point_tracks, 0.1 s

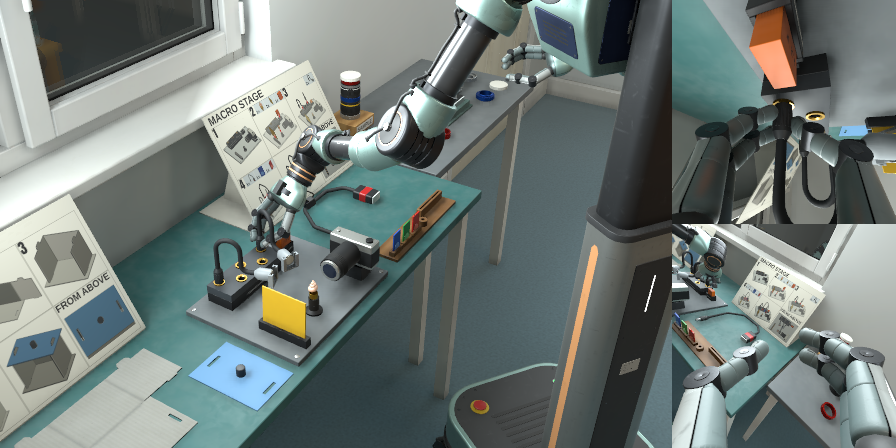R 414 -367 1850, -97 19 16, -7 -84 54, 30, tips 0 -24 146, 12 23 146, -12 23 147. L -159 33 1675, -52 85 8, 62 44 -65, 10, tips 0 14 145, 12 -14 146, -12 -13 146. Base. Camera 1744, 0 -84 -55
0: (560.9, 57.4, 1.830)
1: (511.5, 76.2, 1.837)
2: (507.5, 60.9, 1.863)
3: (0.000, -0.024, 0.146)
4: (0.012, 0.023, 0.146)
5: (-0.012, 0.023, 0.147)
10: (290.0, 190.6, 1.665)
11: (265.0, 241.4, 1.665)
12: (257.3, 235.2, 1.684)
13: (0.000, 0.014, 0.145)
14: (0.012, -0.014, 0.146)
15: (-0.012, -0.013, 0.146)
base: (0.000, 0.000, 0.000)

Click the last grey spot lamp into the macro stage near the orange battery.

0: (560.9, 57.5, 1.831)
1: (511.5, 76.4, 1.837)
2: (507.6, 61.0, 1.864)
3: (0.000, -0.024, 0.145)
10: (290.0, 189.5, 1.664)
11: (263.6, 239.2, 1.667)
12: (258.4, 235.0, 1.680)
13: (0.000, 0.002, 0.140)
14: (0.012, -0.003, 0.142)
15: (-0.012, -0.004, 0.143)
